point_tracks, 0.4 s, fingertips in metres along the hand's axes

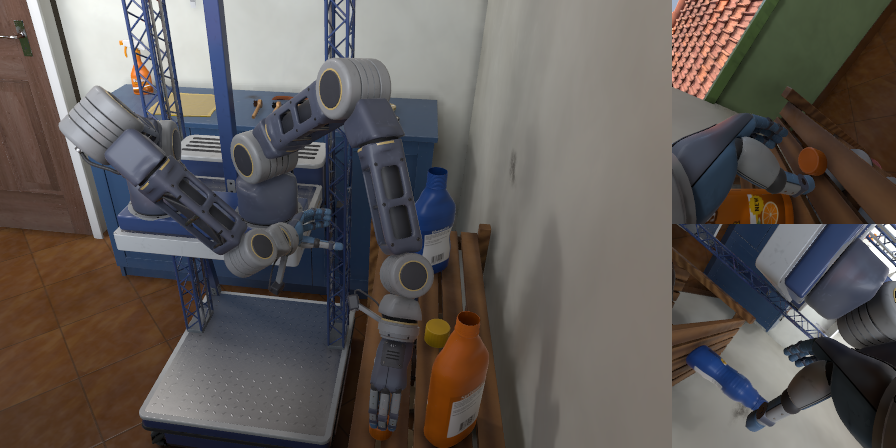R -9 20 1093, 94 5 35, -28 -50 82, 81, tips 13 -10 103, 18 89 104, 4 90 105, -10 90 102. L 75 294 861, 0 85 53, 24 -51 83, 62, tips 13 -2 104, 18 -77 105, 3 -77 105, -11 -77 102. Camera 768, 0 -85 -52
0: (274.6, 229.8, 1.052)
1: (337.7, 245.5, 1.052)
2: (324.6, 220.5, 1.135)
3 thumb: (0.013, -0.010, 0.103)
4 index: (0.018, 0.089, 0.104)
5 middle: (0.004, 0.090, 0.105)
6 ring: (-0.010, 0.090, 0.102)
10: (384.3, 349.3, 0.798)
11: (384.6, 383.4, 0.895)
12: (376.1, 422.9, 0.827)
13 thumb: (0.013, -0.002, 0.104)
14 index: (0.018, -0.077, 0.105)
15 middle: (0.003, -0.077, 0.105)
16 ring: (-0.011, -0.077, 0.102)

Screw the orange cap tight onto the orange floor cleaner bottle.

0: (274.6, 229.9, 1.052)
1: (337.7, 245.5, 1.052)
2: (324.6, 220.6, 1.135)
5 middle: (0.004, 0.091, 0.105)
10: (384.4, 353.8, 0.803)
11: (384.6, 387.7, 0.899)
12: (376.3, 426.4, 0.833)
13 thumb: (0.013, -0.003, 0.104)
14 index: (0.018, -0.076, 0.105)
15 middle: (0.003, -0.076, 0.105)
16 ring: (-0.011, -0.076, 0.102)
